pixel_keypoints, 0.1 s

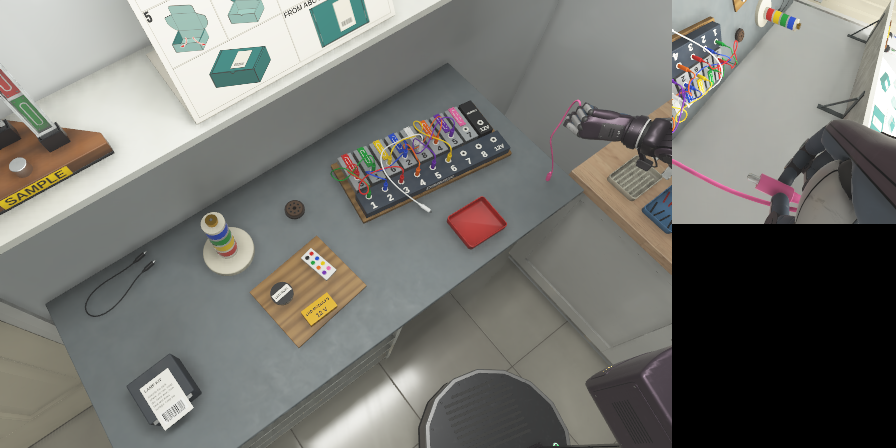R 508 -236 1041, -18 -66 73, -98 19 -7, 2, tips 14 28 90, 15 47 92, 5 38 52, -9 37 46, -18 35 42. Base. Camera 1261, -2 -42 -91

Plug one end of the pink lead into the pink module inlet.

R749398546722352542715354542t502512494i503488492m500500500r500500500l500500500 B500500500
